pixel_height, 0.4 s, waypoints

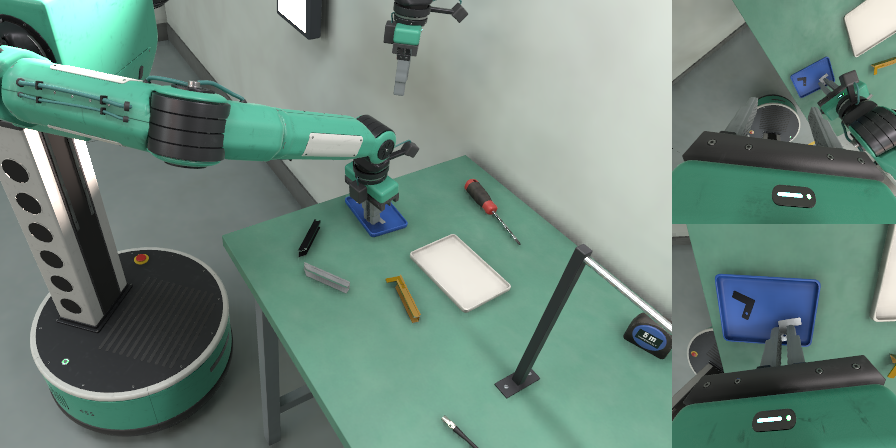R 118 767 872, 11 99 12, 63 2 -77, 9. L 163 537 1025, -1 100 -10, -19 -10 -98, 71. Camera 793, 4 67 74, 100 -6 0

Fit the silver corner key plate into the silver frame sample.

R368202071543505487491 L390113213459474510446
